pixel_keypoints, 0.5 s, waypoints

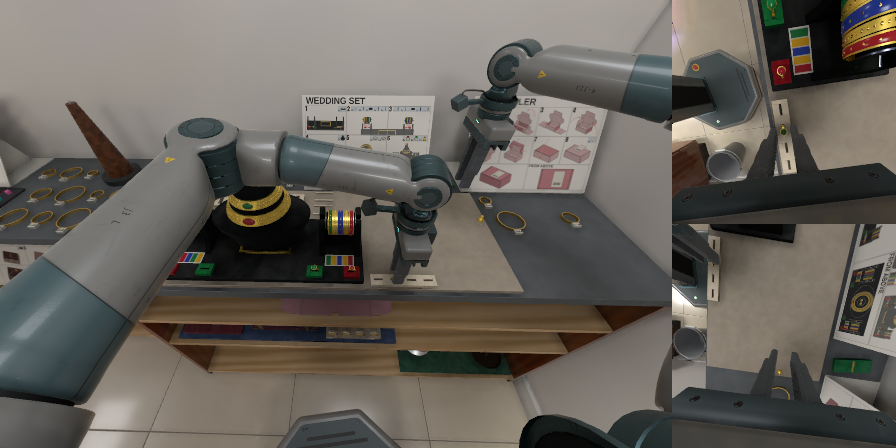R 330 -116 645, 0 70 72, 2 -72 70, 24. L 143 114 582, 0 69 72, 2 -72 69, 24. Base. Head -6 46. Camera 548, 0 -69 -72

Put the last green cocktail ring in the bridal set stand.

R645367500628440500622425500 L569526512558568496559579525 B500500500
